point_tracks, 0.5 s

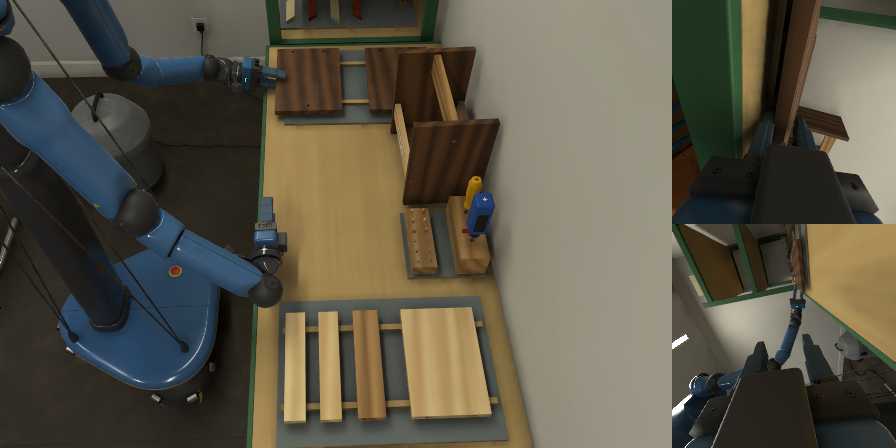R -163 -34 1450, -4 -80 60, 0 60 80, 50. L -171 -448 1879, 97 12 19, 23 -57 -79, 30. Base. Camera 1278, 0 -59 -80
0: (265.9, 250.4, 1.379)
1: (265.8, 199.7, 1.422)
2: (268.4, 217.8, 1.479)
10: (241.2, 72.4, 1.856)
11: (281.3, 72.6, 1.860)
12: (278.8, 84.8, 1.899)
base: (0.000, 0.000, 0.000)

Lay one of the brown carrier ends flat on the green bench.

0: (265.9, 250.4, 1.379)
1: (265.7, 199.7, 1.422)
2: (268.3, 217.8, 1.479)
10: (240.9, 67.3, 1.840)
11: (280.5, 71.4, 1.856)
12: (279.5, 76.3, 1.871)
